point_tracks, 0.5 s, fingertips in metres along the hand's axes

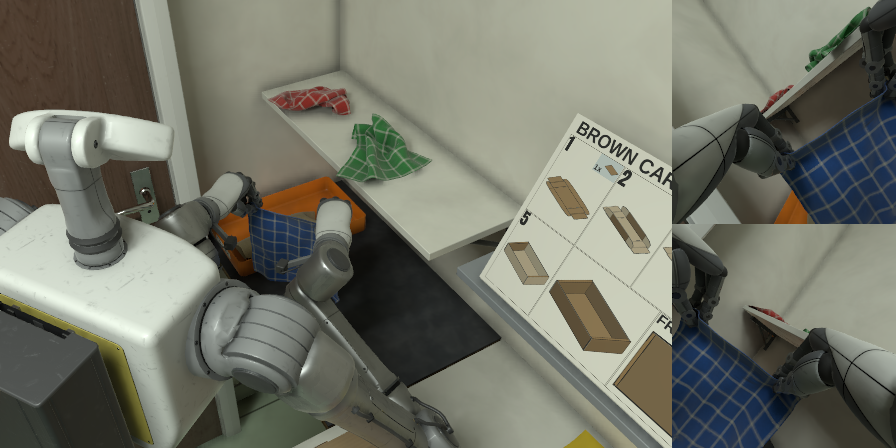R -7 -2 1349, 8 11 99, 8 -99 11, 0, tips 17 43 136, 26 56 136, 6 54 135, -11 52 132. L -176 -43 1401, 29 23 93, -34 93 -12, 0, tips 17 -43 135, 25 -54 136, 6 -52 136, -11 -51 131. Base. Camera 1108, -1 -77 -64
0: (325.7, 215.0, 1.230)
1: (331.0, 227.0, 1.348)
2: (331.8, 217.5, 1.350)
3 thumb: (0.017, 0.043, 0.136)
4 index: (0.026, 0.056, 0.136)
5 middle: (0.006, 0.054, 0.135)
6 ring: (-0.011, 0.052, 0.132)
10: (228.3, 187.5, 1.290)
11: (251.4, 207.3, 1.400)
12: (254.6, 198.6, 1.402)
13 thumb: (0.017, -0.043, 0.135)
14 index: (0.025, -0.054, 0.136)
15 middle: (0.006, -0.052, 0.136)
16 ring: (-0.011, -0.051, 0.131)
base: (0.000, 0.000, 0.000)

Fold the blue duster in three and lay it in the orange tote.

0: (325.8, 214.9, 1.230)
1: (331.1, 227.0, 1.348)
2: (331.9, 217.2, 1.350)
3 thumb: (0.020, 0.063, 0.129)
4 index: (0.022, 0.043, 0.132)
5 middle: (0.007, 0.050, 0.133)
10: (228.1, 187.5, 1.289)
11: (251.2, 207.2, 1.400)
12: (254.4, 198.6, 1.402)
13 thumb: (0.019, -0.062, 0.129)
14 index: (0.023, -0.044, 0.132)
15 middle: (0.006, -0.047, 0.133)
16 ring: (-0.011, -0.052, 0.131)
base: (0.022, 0.006, 0.110)
